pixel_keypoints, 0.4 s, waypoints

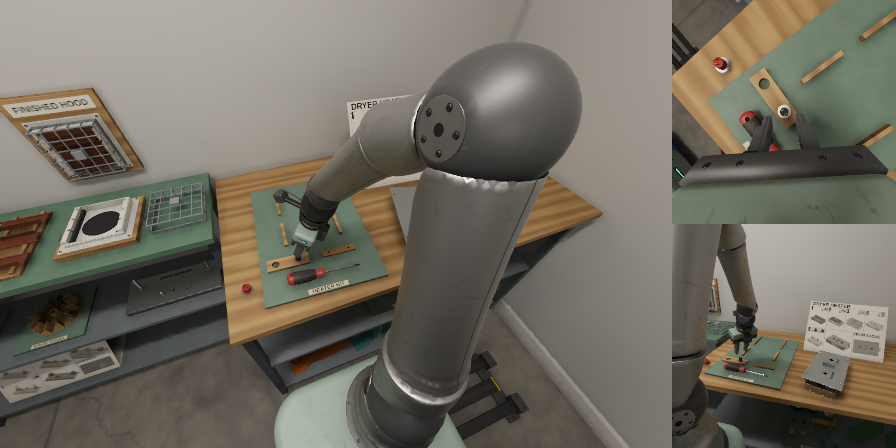R -94 59 696, -32 57 76, 25 -72 65, 33. Camera 641, 0 -67 -74

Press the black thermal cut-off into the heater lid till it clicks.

R475494506461545506467522505
